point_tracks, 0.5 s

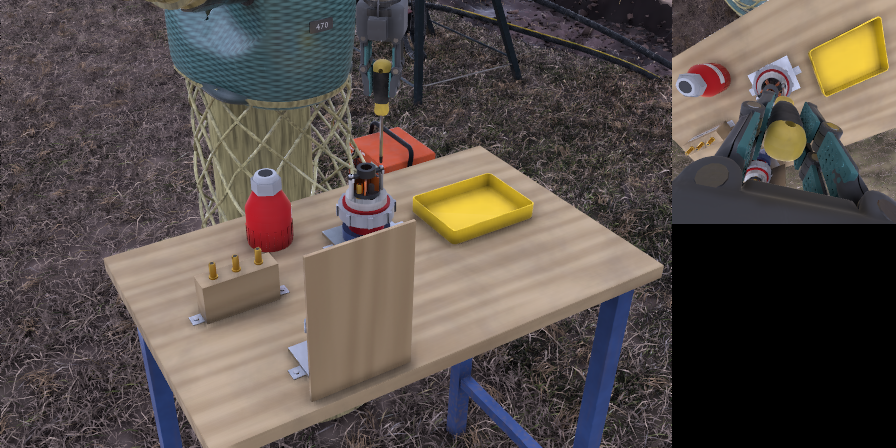R 81 -252 1465, 3 84 55, 97 10 -20, 31. Base. Camera 913, -2 -84 -54
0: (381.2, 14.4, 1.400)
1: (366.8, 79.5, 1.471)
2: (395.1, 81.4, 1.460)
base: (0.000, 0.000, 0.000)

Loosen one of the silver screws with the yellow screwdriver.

0: (380.4, 14.1, 1.400)
1: (376.2, 75.8, 1.482)
2: (384.4, 84.6, 1.449)
